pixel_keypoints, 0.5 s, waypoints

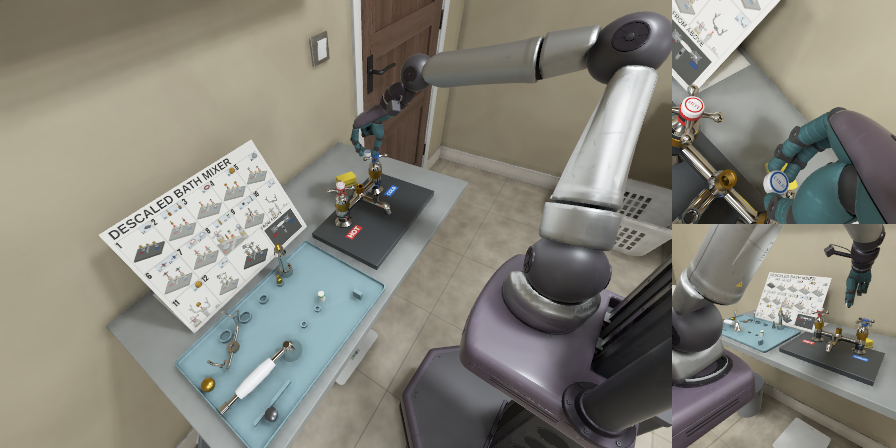R 89 -204 865, 8 71 70, -93 -20 31, 16, tips 15 31 124, 24 62 126, 6 61 125, -10 42 56, -22 41 51. Base. Camera 1504, -9 -70 -71

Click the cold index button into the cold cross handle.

R538319566542379563535377557t502514496i499493498m500494498r500500500l501499500 B500500499
